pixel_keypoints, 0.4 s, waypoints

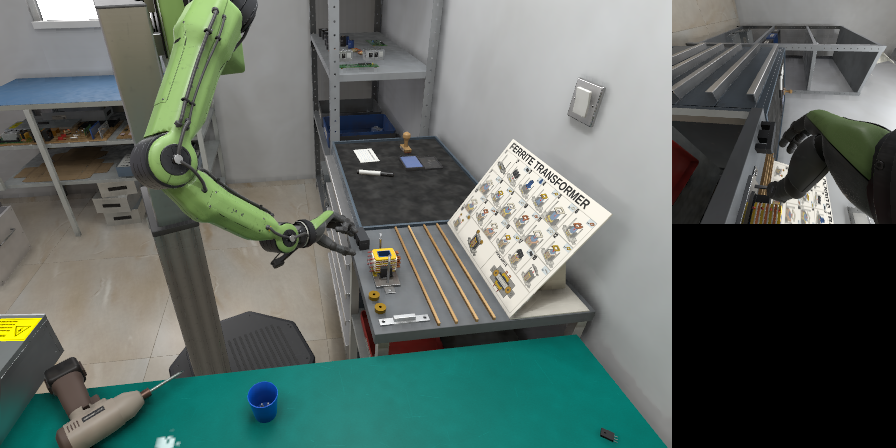R 37 43 1058, 85 39 34, 3 -69 72, 54, tips 15 12 125, 24 82 126, 6 79 126, -10 40 66. Base. Camera 1519, -1 -84 -54

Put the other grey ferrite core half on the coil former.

R480481504514532516517507502t499509500i500490500m500492500r500500500 B500500500
